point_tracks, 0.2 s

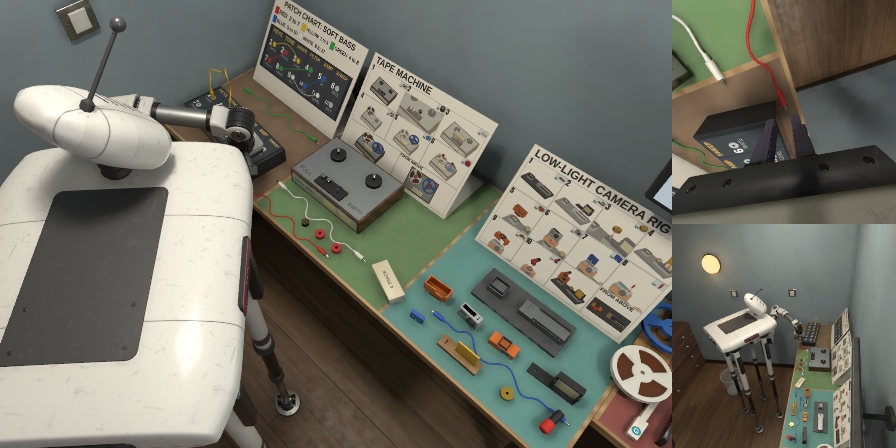R -269 -159 1401, -16 38 91, -79 51 -35, 21. Base. Camera 1129, -1 -58 -82
0: (240.2, 145.2, 1.292)
1: (247.0, 163.9, 1.408)
2: (234.6, 170.7, 1.394)
base: (0.000, 0.000, 0.000)

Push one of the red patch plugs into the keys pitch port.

0: (245.4, 153.2, 1.295)
1: (250.4, 168.6, 1.413)
2: (238.0, 175.2, 1.399)
